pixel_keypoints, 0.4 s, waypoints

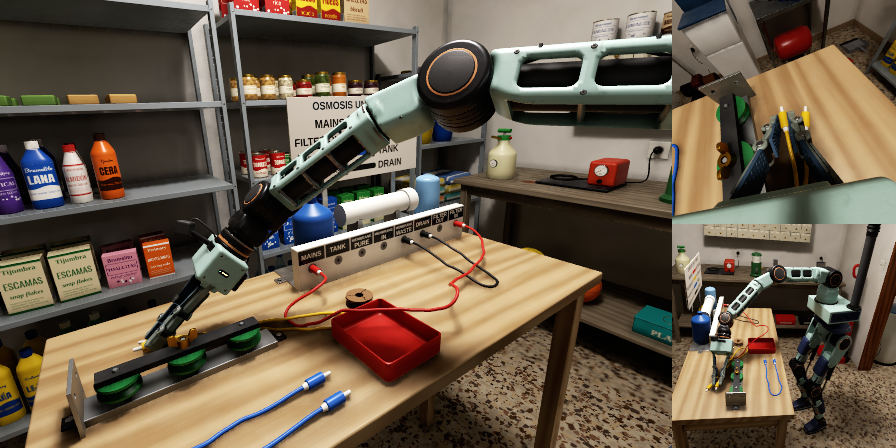R -295 185 586, -63 77 -10, -44 -25 86, 14. Camera 379, -4 -95 -30

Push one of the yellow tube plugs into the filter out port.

R392451520347534531345530509
